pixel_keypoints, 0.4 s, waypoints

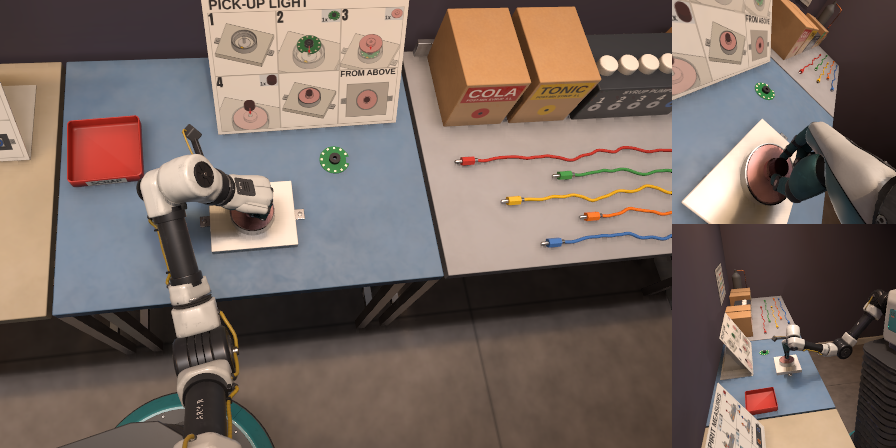R -171 -38 1076, -12 36 92, 96 -20 20, 11, tips 15 29 125, 15 64 126, 6 44 71, -10 40 63, -21 39 56. Base. Camera 1075, 12 -36 -92

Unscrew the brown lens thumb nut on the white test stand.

R414432500413475500419465500t501514496i502485495m500500496r500500496l500500497 B500500500
